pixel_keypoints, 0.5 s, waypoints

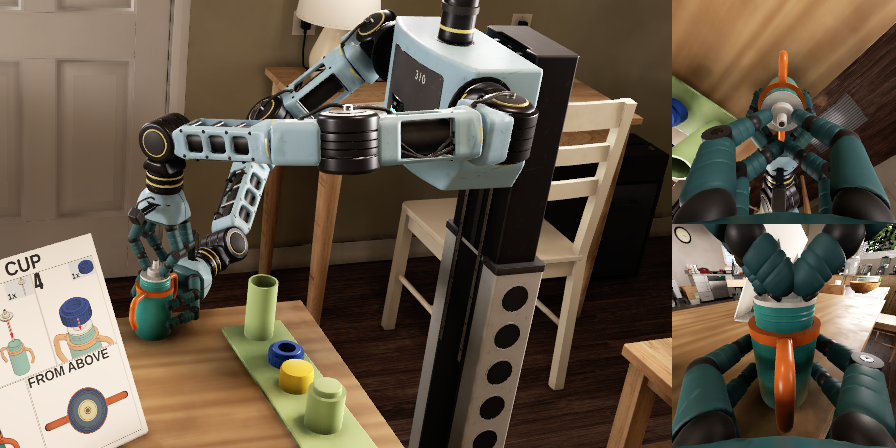R -304 138 1777, -45 43 -78, -89 -29 35, 52, tips 19 -34 130, 19 34 131, -19 35 131, -19 -35 131. L -291 62 1759, -12 90 42, -90 -27 33, 18, tips 19 15 130, 19 -19 131, -19 -6 127, -19 6 127. Base. Camera 965, 12 -90 -43

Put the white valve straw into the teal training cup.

R358571500334630501306613498t500524494i500461486m500460485r500539485 L332436491314530492345542491t500512500i500489500m500485502r500515502 B500500500
